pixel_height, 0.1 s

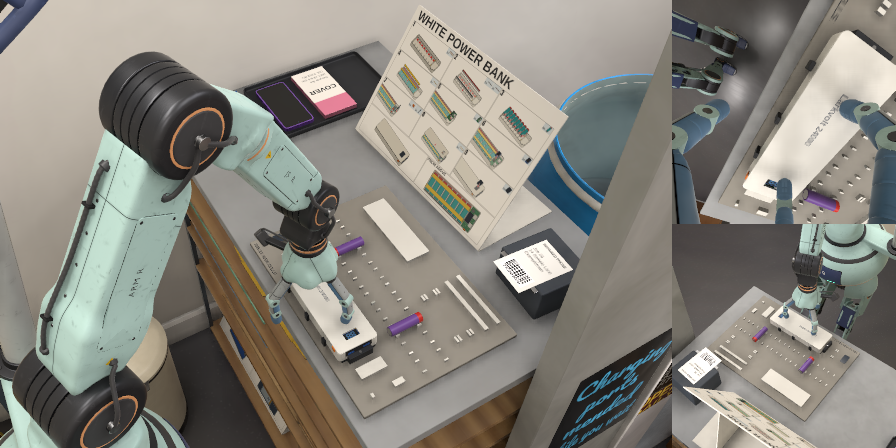R -43 1004 724, 0 100 0, 87 -1 50, 115, tips 0 -65 147, 57 34 147, -56 33 147. Base. Camera 1062, 0 74 67, 100 0 0

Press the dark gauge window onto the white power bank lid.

R310300058500500500499t500500500i500498500m500500500 B500500500
